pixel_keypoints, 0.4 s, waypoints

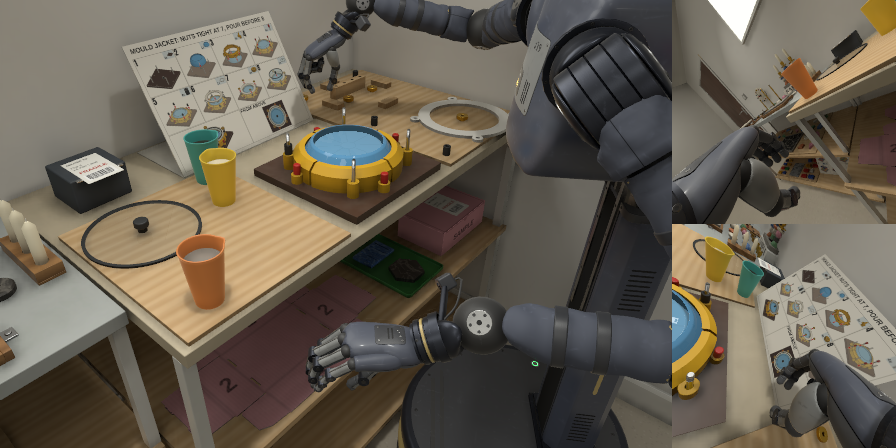R -38 -346 1360, 1 83 56, -98 11 -16, 30, tips 15 24 124, 23 70 125, 6 70 125, -10 40 66, -21 39 60. L 0 216 775, -50 71 50, 87 42 26, 44, tips 15 -18 124, 21 -76 125, 4 -77 125, -12 -77 121, -27 -78 109. Base. Camera 1396, -1 -83 -56

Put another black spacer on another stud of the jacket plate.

R497209581505277571490275583t500500500i500500500m500500500r500500500l500500500 L544646500519735501479710499t500500500i500500500m500500500r500500500l500500500 B500500500
